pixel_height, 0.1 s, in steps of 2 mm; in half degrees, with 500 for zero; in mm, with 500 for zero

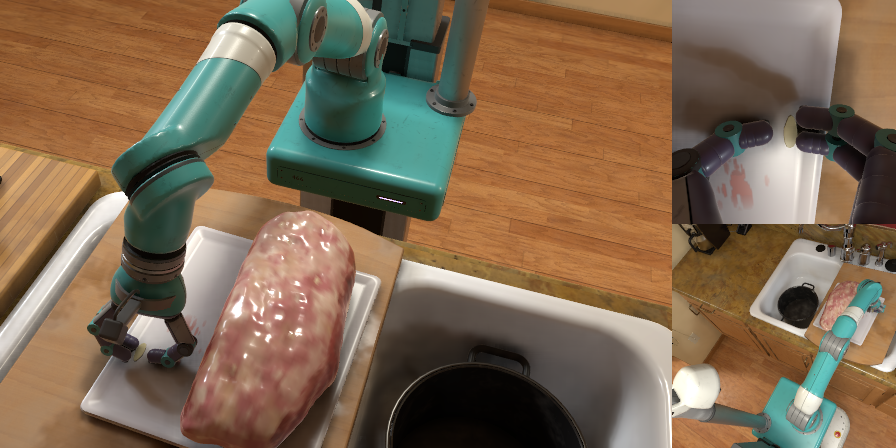R -174 657 407, -18 95 -25, -97 -13 22, 14, tips 0 -14 108, 10 14 109, -10 14 109. Camera 1609, 4 73 68, 100 -5 0

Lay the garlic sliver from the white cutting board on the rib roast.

R142359474500500500491t500504500i500495500m500495500
